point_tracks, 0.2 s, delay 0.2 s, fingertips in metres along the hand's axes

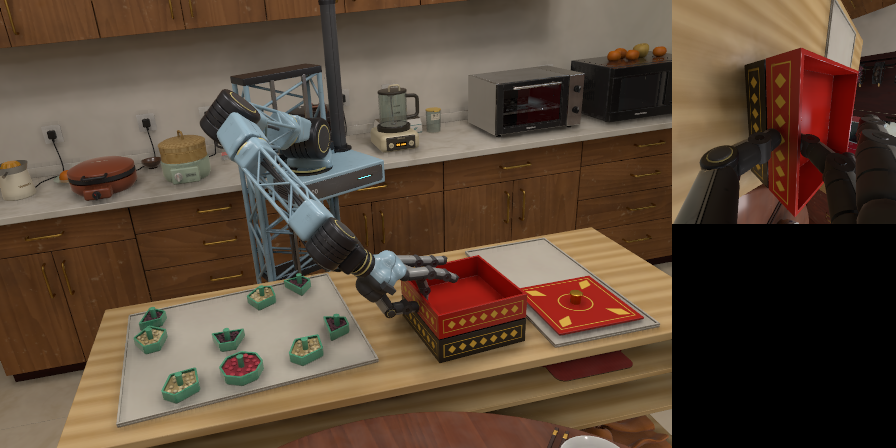R 185 175 1288, 70 49 52, 64 -76 -15, 4, tips 0 -16 174, 30 105 172, 0 12 178, -30 94 176. Base. Camera 782, -9 -92 -39
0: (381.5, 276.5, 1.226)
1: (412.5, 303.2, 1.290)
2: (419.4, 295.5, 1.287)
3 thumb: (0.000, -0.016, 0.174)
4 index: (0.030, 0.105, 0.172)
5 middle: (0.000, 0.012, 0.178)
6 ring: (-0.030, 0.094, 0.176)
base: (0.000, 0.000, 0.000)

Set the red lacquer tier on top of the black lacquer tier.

0: (381.1, 279.1, 1.228)
1: (413.2, 304.5, 1.292)
2: (418.9, 298.0, 1.289)
3 thumb: (0.000, 0.002, 0.167)
4 index: (0.030, 0.109, 0.169)
5 middle: (0.000, -0.029, 0.149)
